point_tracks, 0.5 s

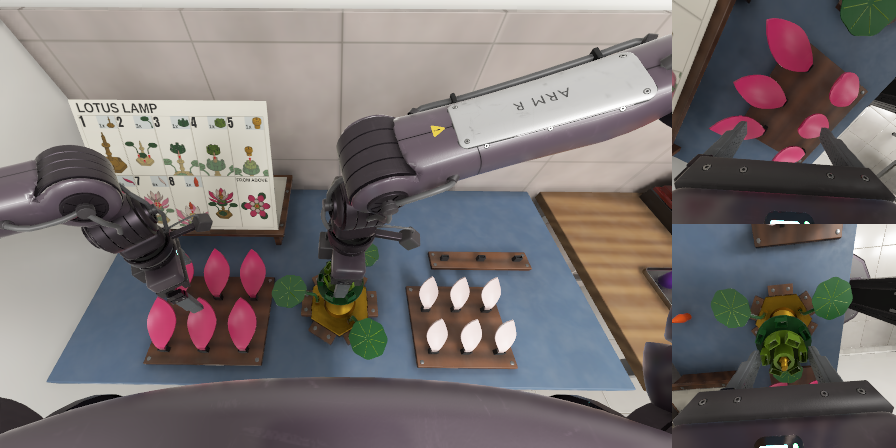R 8 92 501, -10 58 81, -1 81 -58, 68. L -297 119 539, 0 58 82, 49 71 -51, 104. Base. Head 0 54. Camera 627, 0 -58 -81
0: (348.3, 237.8, 0.404)
1: (339.3, 251.4, 0.527)
2: (339.0, 294.2, 0.476)
10: (156.1, 253.0, 0.441)
11: (195.3, 308.5, 0.508)
12: (182.7, 258.0, 0.571)
base: (0.000, 0.000, 0.000)
head: (0.000, 0.946)

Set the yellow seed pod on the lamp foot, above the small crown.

0: (351.3, 229.4, 0.391)
1: (341.3, 242.6, 0.517)
2: (341.2, 292.0, 0.459)
10: (156.2, 252.9, 0.442)
11: (195.3, 308.3, 0.508)
12: (182.7, 257.9, 0.571)
head: (0.002, 0.946)
